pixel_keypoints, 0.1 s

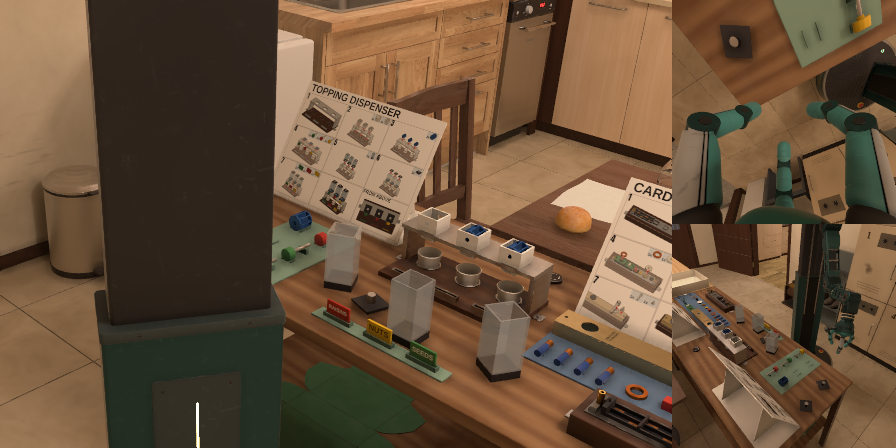R -336 -104 1796, -3 92 40, -17 39 -91, 61, tips 0 -39 153, 34 20 153, -33 19 152. Base. Camera 883, 6 -90 -43

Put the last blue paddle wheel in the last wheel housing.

R337342500347414501333435498t500500500i500500500m500500501 B539498428
